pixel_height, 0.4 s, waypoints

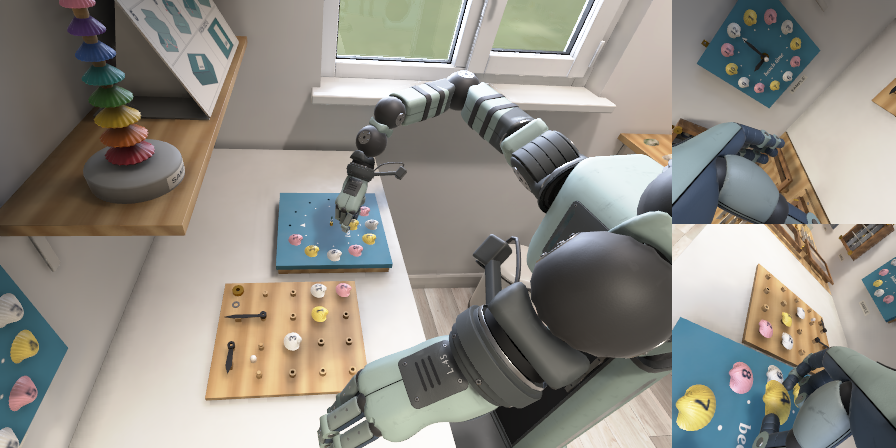R 73 590 648, -1 100 0, -45 -1 -89, 17, tips 14 18 91, 15 59 92, 5 37 57, -8 35 50. L 66 338 125, 0 100 0, 98 0 19, 81, tips 13 10 103, 18 -89 104, 3 -89 105, -11 -90 102. Base. Camera 672, 4 67 74, 100 -7 0

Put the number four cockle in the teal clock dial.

R348194080500503500486t500503499i501495498m500500500r500500500 L384417334 B500500500
